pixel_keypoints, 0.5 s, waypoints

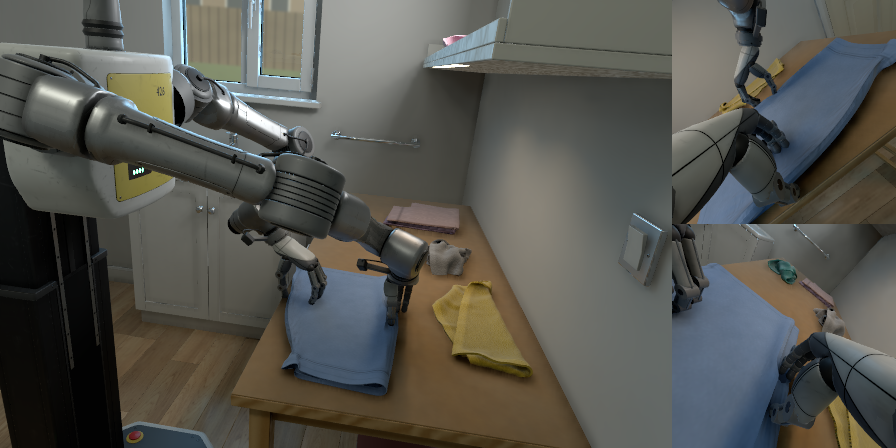R 133 212 1079, -7 94 34, 22 -32 92, 46, tips 13 19 134, 25 81 135, 6 82 135, -11 82 132. L -93 177 1125, -5 95 32, -97 -11 20, 55, tips 13 -15 134, 25 -86 136, 7 -86 135, -11 -88 131. Base. Camera 1363, 8 -94 -33

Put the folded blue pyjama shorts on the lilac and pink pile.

R559565500553641505555624496t500502501i500492500m500490500r500488500 L465540500452604499474609501t502492500i500509500m500508500r500510500 B500500500
